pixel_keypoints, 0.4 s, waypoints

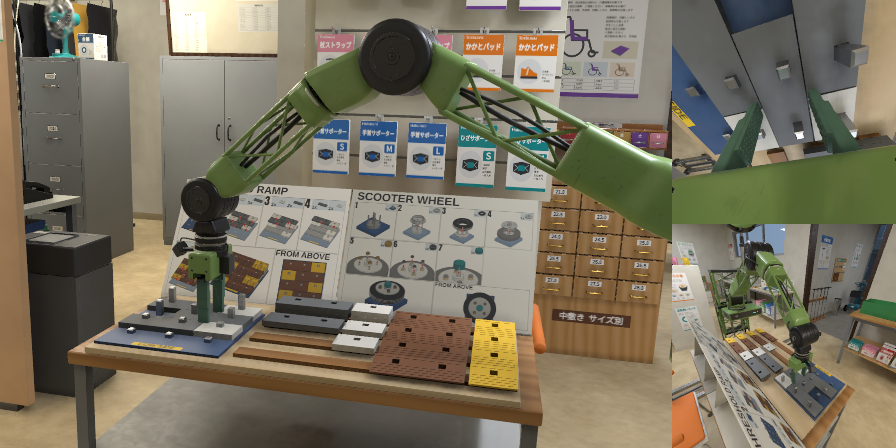R -254 185 1368, -3 98 19, 24 -17 96, 60. Base. Camera 478, 3 -98 -19

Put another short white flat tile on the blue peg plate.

R378527494
